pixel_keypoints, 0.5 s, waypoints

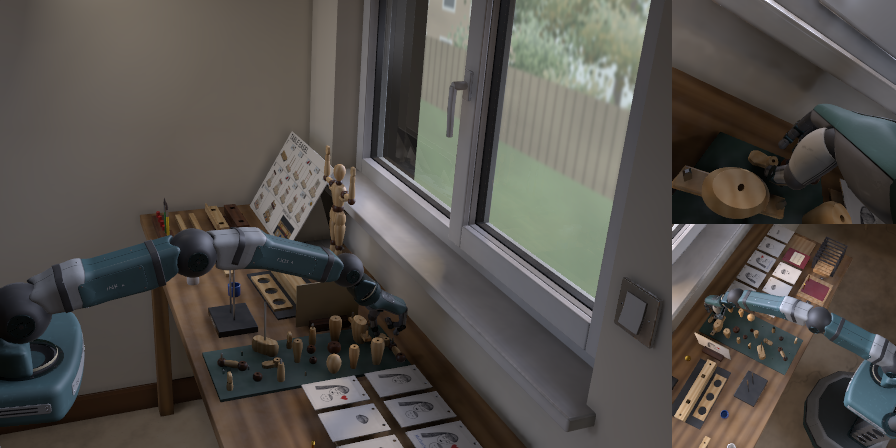R 123 259 1875, -5 82 57, 99 -4 14, 19, tips 16 23 124, 15 70 126, 6 44 74. Base. Camera 1004, 4 -92 -39

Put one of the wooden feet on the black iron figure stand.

R554615505540672505558670505t500499500i500499499m500500500
